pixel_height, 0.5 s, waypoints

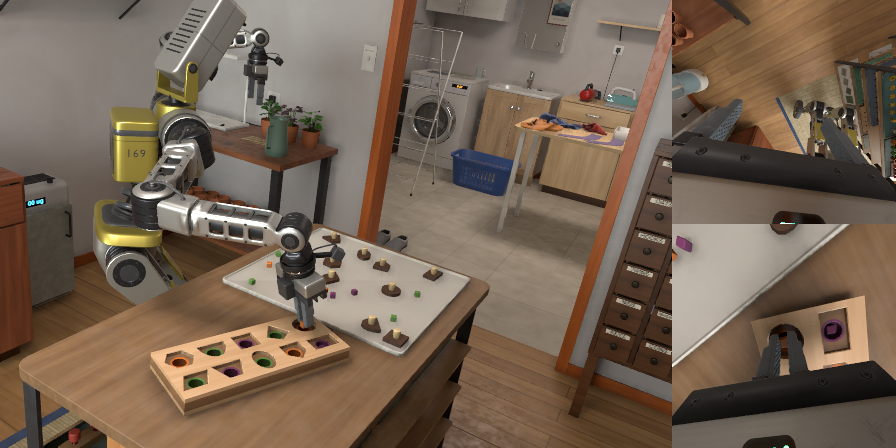R 20 639 1081, 20 97 16, 60 0 -80, 12. L -238 401 2145, 0 100 0, 37 0 -93, 110. Base. Camera 690, 5 36 93, 99 -13 0

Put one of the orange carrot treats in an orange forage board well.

R304320045500501499488 L254097289 B500500500
